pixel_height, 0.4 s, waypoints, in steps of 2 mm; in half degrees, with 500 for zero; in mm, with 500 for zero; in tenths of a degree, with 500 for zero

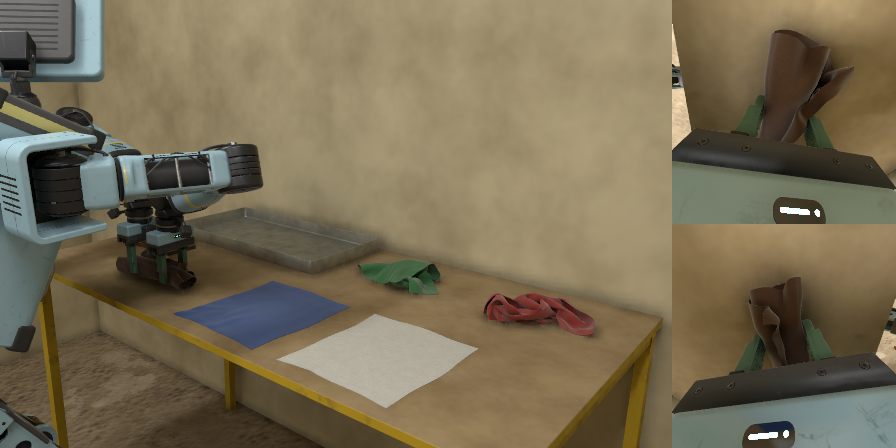R -405 538 1508, 0 100 0, -60 1 -80, 50. L -501 536 1578, 0 100 0, 59 0 80, 50. Base. Camera 1366, 0 26 97, 100 -1 0

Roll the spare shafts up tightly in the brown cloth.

R177266424500500500495 L147256425500500500495
